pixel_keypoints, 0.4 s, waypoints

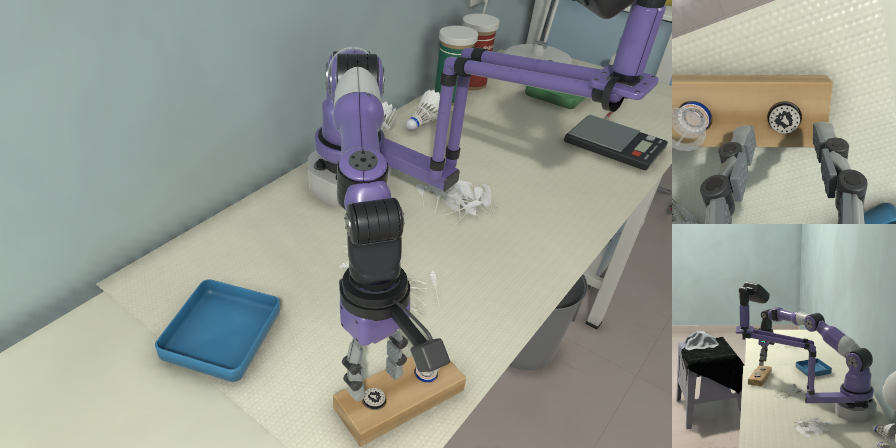R 44 169 656, 4 83 56, -83 34 -44, 40. Camera 1357, 1 -79 -62

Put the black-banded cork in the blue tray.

R540629522562732516516764522
